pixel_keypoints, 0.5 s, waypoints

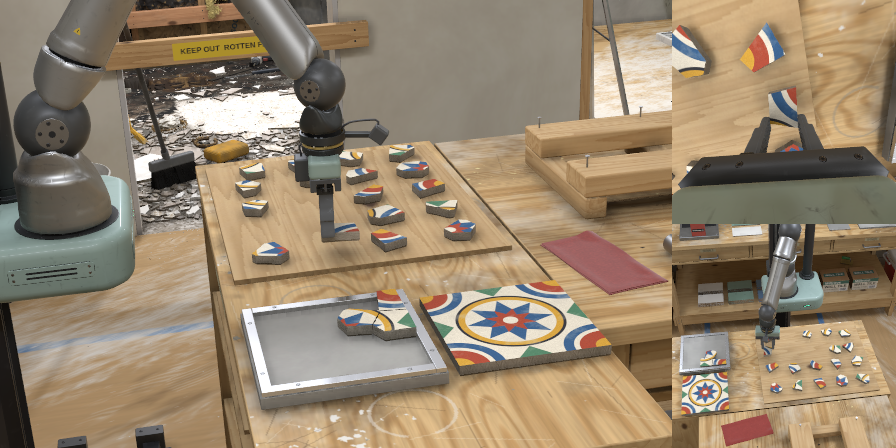R -14 0 1745, 5 92 38, 4 38 -93, 39. Base. Camera 723, -5 -92 -38

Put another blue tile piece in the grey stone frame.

R503422423495533418520543432 B500499500
